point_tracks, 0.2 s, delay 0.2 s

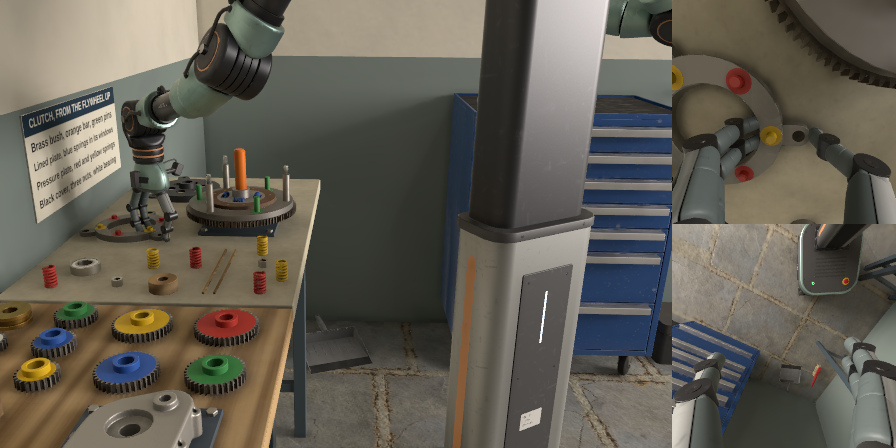R 404 -258 1463, -1 95 33, -88 15 -45, 126, tips 0 -75 146, 12 74 147, -12 74 147. L -373 14 1303, -2 94 34, 80 22 -56, 49, tips 0 34 145, 12 -32 147, -12 -32 146. Base. Camera 455, 1 -95 -32
0: (515.1, 57.9, 1.424)
1: (533.3, 109.3, 1.496)
2: (485.3, 113.6, 1.431)
3: (0.000, -0.075, 0.146)
4: (0.012, 0.074, 0.147)
5: (-0.012, 0.074, 0.147)
10: (148.9, 173.2, 1.262)
11: (164.5, 233.4, 1.283)
12: (143.2, 226.0, 1.322)
13: (0.000, 0.034, 0.145)
14: (0.012, -0.032, 0.147)
15: (-0.012, -0.032, 0.146)
base: (0.000, 0.000, 0.000)

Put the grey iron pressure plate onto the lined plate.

0: (514.6, 57.8, 1.424)
1: (533.0, 109.2, 1.496)
2: (484.9, 113.6, 1.431)
10: (147.6, 165.4, 1.258)
11: (160.9, 225.1, 1.283)
12: (144.3, 219.5, 1.313)
13: (0.000, -0.012, 0.121)
14: (0.012, 0.006, 0.132)
15: (-0.012, 0.005, 0.132)
